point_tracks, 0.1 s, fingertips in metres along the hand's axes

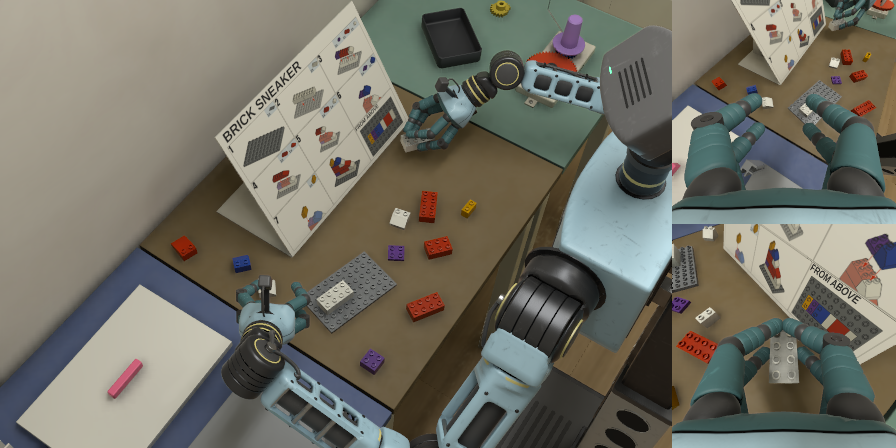R 160 -183 1774, -78 52 35, -29 -79 54, 0, tips 19 -8 130, 19 6 130, -19 22 131, -19 -23 131. L -96 119 1414, 9 -36 93, 100 6 -7, 44, tips 19 30 131, 19 -30 131, -19 -31 131, -19 30 131. Base. Camera 1446, -2 -56 -83
0: (462.8, 98.8, 1.731)
1: (415.6, 136.5, 1.768)
2: (412.2, 129.2, 1.779)
3 thumb: (0.019, -0.008, 0.130)
4 index: (0.019, 0.006, 0.130)
5 middle: (-0.019, 0.022, 0.131)
6 ring: (-0.019, -0.023, 0.131)
10: (263.8, 331.6, 1.302)
11: (295.5, 297.7, 1.411)
12: (256.0, 295.1, 1.416)
13 thumb: (0.019, 0.030, 0.131)
14 index: (0.019, -0.030, 0.131)
15 middle: (-0.019, -0.031, 0.131)
16 ring: (-0.019, 0.030, 0.131)
base: (0.000, 0.000, 0.000)

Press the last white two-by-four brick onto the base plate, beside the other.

0: (462.2, 98.8, 1.726)
1: (415.1, 136.9, 1.763)
2: (411.6, 129.6, 1.773)
3 thumb: (0.019, -0.006, 0.130)
4 index: (0.019, 0.003, 0.129)
5 middle: (-0.019, 0.017, 0.130)
6 ring: (-0.019, -0.017, 0.129)
10: (263.8, 331.6, 1.302)
11: (295.6, 297.7, 1.412)
12: (256.0, 295.2, 1.416)
14 index: (0.019, -0.031, 0.131)
15 middle: (-0.019, -0.030, 0.131)
